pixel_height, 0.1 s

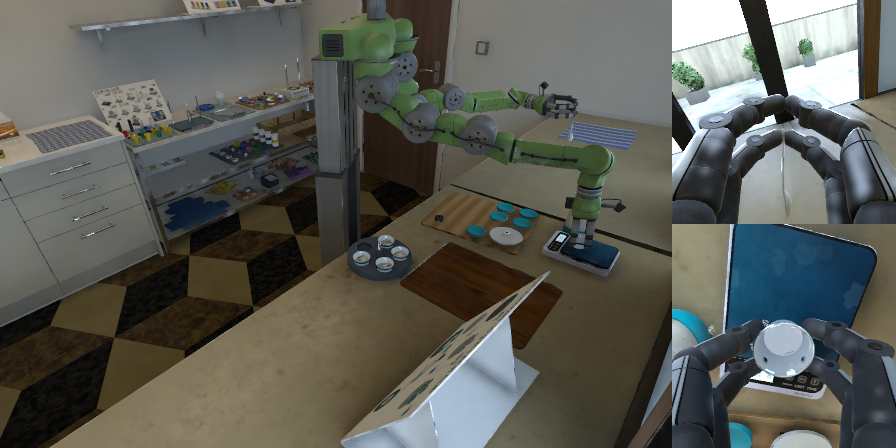R 702 705 967, 10 99 -5, -50 1 -87, 31, tips 18 -24 146, 18 23 146, -18 23 146, -18 -24 146. L 901 483 1522, 58 -2 -81, -78 26 -57, 0, tips 18 7 146, 18 -6 145, -18 -7 146, -18 7 146. Base. Camera 759, -2 54 84, 100 5 0

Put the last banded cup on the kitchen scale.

R579239053500500500503t500499500i500501500m500503500r500499500 L572108276t500499499i500503499m500505498r500496499 B500500500
